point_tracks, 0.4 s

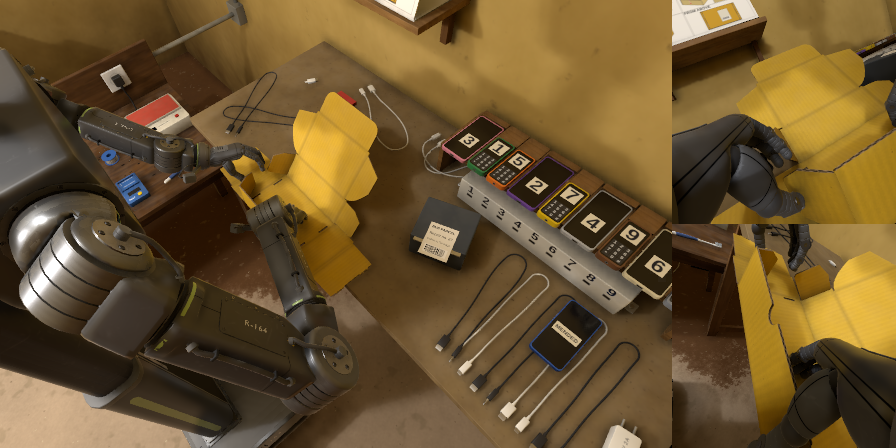R -113 30 942, 4 65 76, 13 -76 64, 81, tips 13 -8 103, 17 89 104, 2 89 105, -11 90 102, -23 88 86. L -204 -128 1021, 60 52 61, -73 66 16, 34, tips 9 -14 104, 18 -61 105, 3 -61 105, -10 -61 102, -23 -63 92. Base. Camera 1668, -9 -54 -84
0: (278.8, 199.9, 0.851)
1: (281.7, 253.3, 0.910)
2: (290.5, 219.4, 0.974)
3: (0.013, -0.008, 0.103)
4: (0.017, 0.089, 0.104)
5: (0.002, 0.089, 0.105)
6: (-0.011, 0.090, 0.102)
7: (-0.023, 0.088, 0.086)
10: (216.6, 141.3, 0.948)
11: (246.2, 179.3, 1.025)
12: (261.4, 164.6, 1.017)
13: (0.009, -0.014, 0.104)
14: (0.018, -0.061, 0.105)
15: (0.003, -0.061, 0.105)
16: (-0.010, -0.061, 0.102)
17: (-0.023, -0.063, 0.092)
base: (0.000, 0.000, 0.000)

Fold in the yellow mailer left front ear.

0: (281.6, 202.9, 0.868)
1: (282.6, 256.9, 0.919)
2: (291.2, 224.9, 0.988)
3: (0.013, -0.007, 0.104)
5: (0.008, 0.099, 0.105)
6: (-0.011, 0.089, 0.102)
10: (237.1, 145.2, 0.922)
11: (257.1, 188.9, 0.994)
12: (272.7, 178.4, 0.997)
13: (0.015, -0.023, 0.104)
15: (0.003, -0.061, 0.106)
